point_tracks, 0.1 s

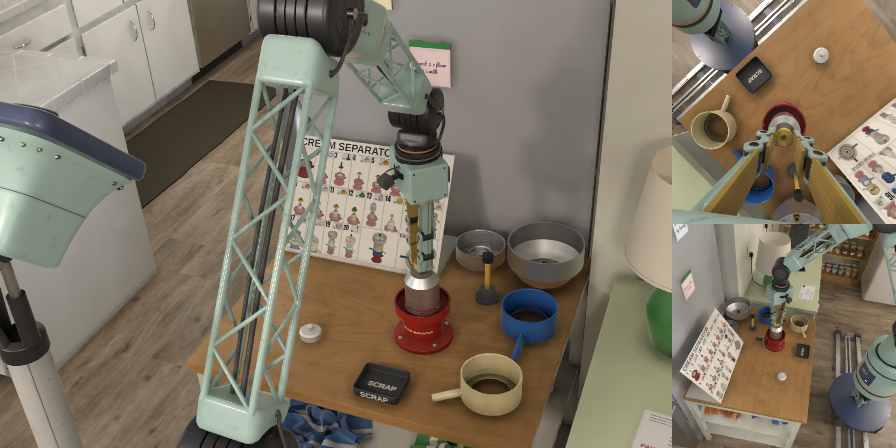R 178 66 1790, 8 84 54, -29 -50 82, 31. Base. Camera 1992, -8 -84 -54
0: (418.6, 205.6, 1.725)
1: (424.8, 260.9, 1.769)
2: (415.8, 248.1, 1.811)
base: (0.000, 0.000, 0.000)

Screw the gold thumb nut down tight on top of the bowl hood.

0: (418.1, 205.4, 1.726)
1: (419.7, 260.5, 1.771)
2: (419.8, 248.1, 1.809)
